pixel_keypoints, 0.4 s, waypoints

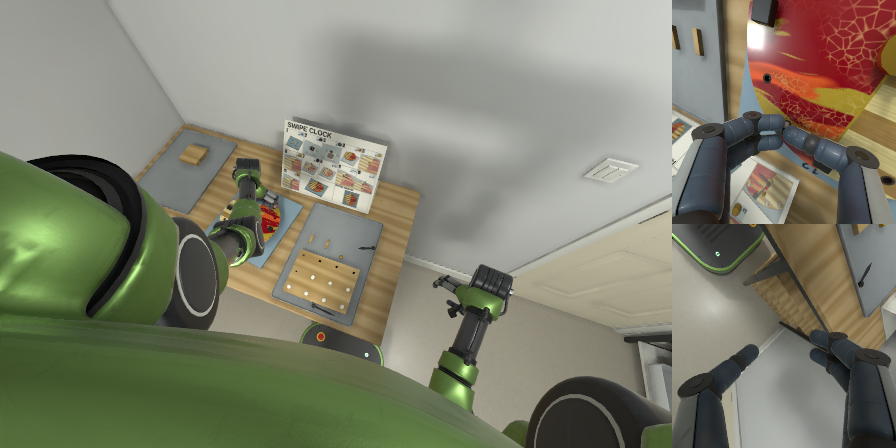R 357 228 839, -25 11 96, -52 -85 -4, 56, tips 0 -37 145, 12 36 147, -12 36 147. L -269 -74 1074, 41 51 76, -88 -2 48, 0, tips 0 8 129, 12 -8 131, -12 -8 131. Base. Camera 1828, 0 -46 -89

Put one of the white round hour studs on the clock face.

R635612500614618500600585500t500500500i500500500 L417447505t500499499i500502499m500501499 B500500500
